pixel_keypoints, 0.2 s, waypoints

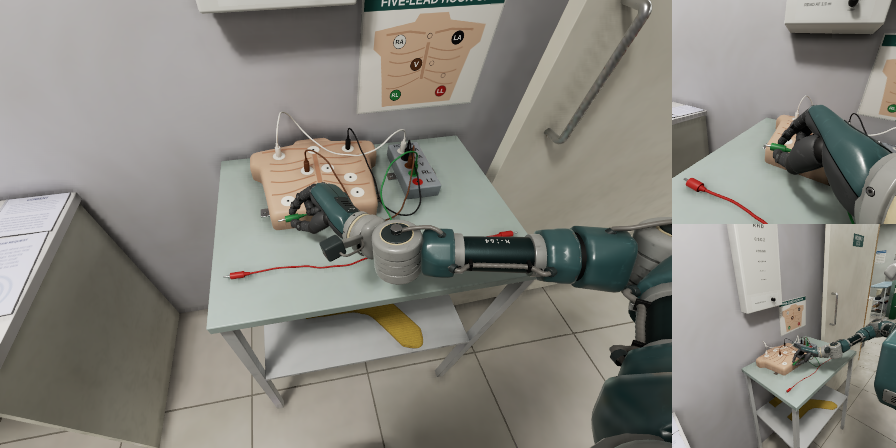R -75 -14 590, -68 24 69, -19 -97 15, 1, tips 17 35 124, 16 58 125, 6 45 66, -10 42 58, -22 41 53. Base. Head -10 50. Camera 529, 0 -64 -77

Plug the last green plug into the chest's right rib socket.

R511456550468482548467471544t501510497i501490497m500499498r500501498l500501499 B500500500
